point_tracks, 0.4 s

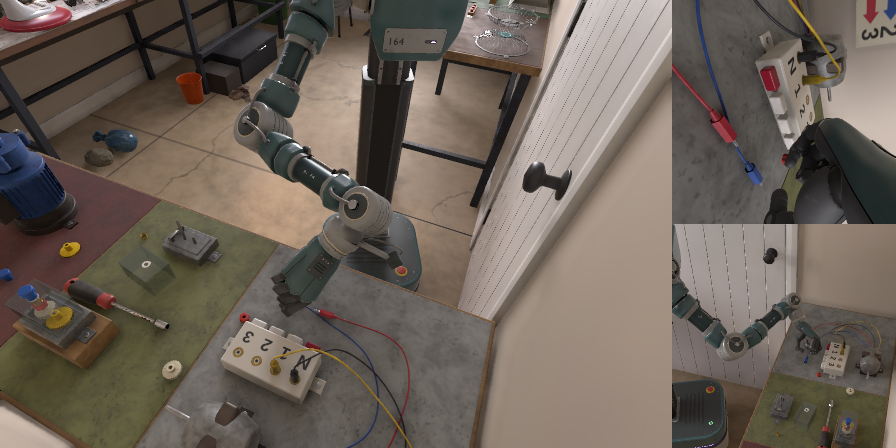R -89 125 712, -57 31 76, -37 73 -57, 14, tips 18 26 107, 17 67 108, 7 44 74, -10 40 66, -21 39 59. Base. Camera 655, 2 -67 -74
0: (322.3, 276.6, 0.621)
1: (291.8, 282.1, 0.722)
2: (283.7, 297.1, 0.702)
3: (0.018, 0.026, 0.107)
4: (0.017, 0.067, 0.108)
5: (0.007, 0.044, 0.074)
6: (-0.010, 0.040, 0.066)
7: (-0.021, 0.039, 0.059)
base: (0.000, 0.000, 0.000)

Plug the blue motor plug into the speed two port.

0: (324.1, 278.3, 0.636)
1: (291.9, 287.7, 0.733)
2: (283.7, 301.7, 0.711)
3: (0.017, 0.027, 0.107)
